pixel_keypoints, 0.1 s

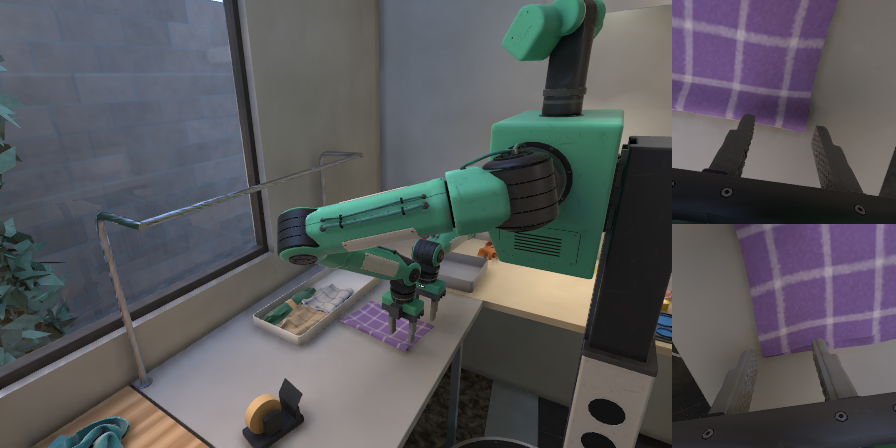R 277 280 1175, 2 94 35, -76 -21 62, 49. L 192 317 1086, 5 93 37, 75 21 -63, 52. Base. Camera 730, -5 -94 -34

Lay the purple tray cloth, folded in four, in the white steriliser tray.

R589582498598640495576626501 L565609500575669501554654501 B500500500
